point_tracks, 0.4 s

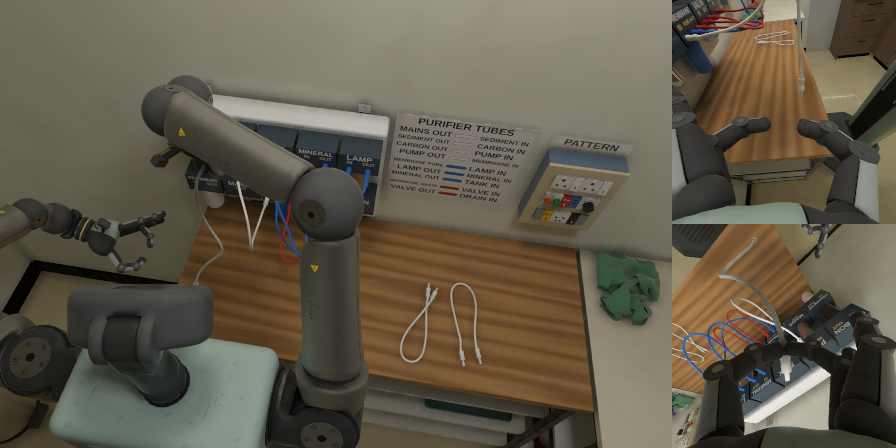R -264 -120 1039, -11 34 93, -70 -69 17, 0, tips 0 -9 129, 23 79 145, 0 8 131, -23 79 145. L -473 75 1292, 89 38 24, -26 87 -42, 27, tips 0 23 129, 23 -103 129, 0 -22 130, -23 -102 129. Base. Camera 1329, 2 -56 -83
0: (197.2, 134.2, 0.927)
1: (208.8, 167.3, 1.038)
2: (202.4, 160.7, 1.041)
3: (0.000, -0.009, 0.129)
4: (0.023, 0.079, 0.145)
5: (0.000, 0.008, 0.131)
6: (-0.023, 0.079, 0.145)
10: (100.9, 234.9, 1.263)
11: (144.6, 261.0, 1.282)
12: (152.2, 244.3, 1.302)
13: (0.000, 0.023, 0.129)
14: (0.023, -0.103, 0.129)
15: (0.000, -0.022, 0.130)
16: (-0.023, -0.102, 0.129)
base: (0.000, 0.000, 0.000)

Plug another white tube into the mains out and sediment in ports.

0: (188.4, 126.2, 0.927)
1: (202.0, 160.1, 1.037)
2: (196.3, 153.1, 1.041)
3: (0.000, 0.011, 0.113)
4: (0.023, 0.078, 0.145)
5: (0.000, -0.023, 0.103)
6: (-0.023, 0.079, 0.144)
10: (100.6, 236.4, 1.269)
11: (144.5, 261.5, 1.286)
12: (151.8, 245.0, 1.307)
